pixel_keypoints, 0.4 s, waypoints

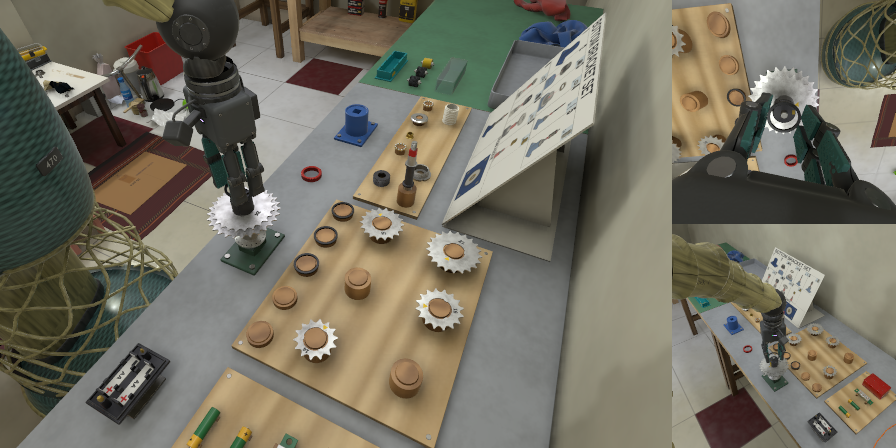R -149 -66 603, 0 68 74, -66 -55 51, 40. Camera 546, -1 -68 -73

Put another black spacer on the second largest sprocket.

R384332503410448508393425498
